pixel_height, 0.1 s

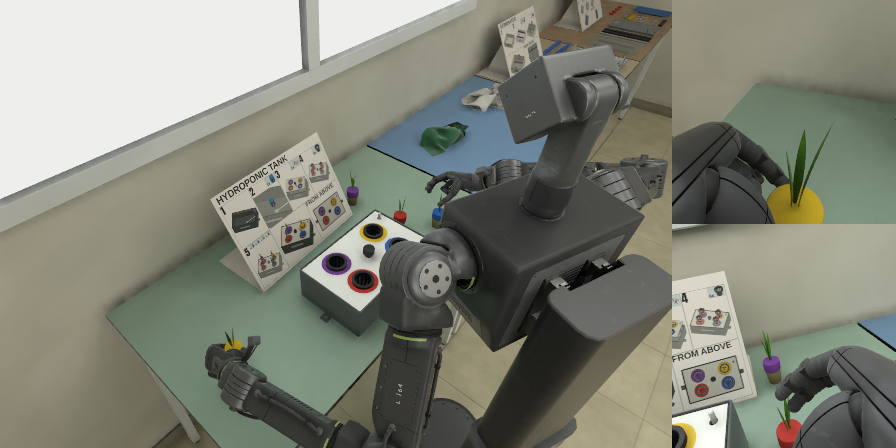R 281 744 924, -73 65 -23, -31 0 95, 54, tips 12 6 105, 20 72 105, 5 72 105, -8 34 56, -18 33 50. L -240 880 525, 14 71 69, 98 0 -20, 23, tips 12 -13 104, 13 -61 106, 5 -37 54, -8 -35 48, -18 -34 43. Base. Camera 947, 0 68 73, 100 0 0

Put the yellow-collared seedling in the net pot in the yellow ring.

R434195203t500500500i500500500m500500500l500500500 L233333109500502500485t501486498i501513497m500499500r500500500l500500500 B500500500
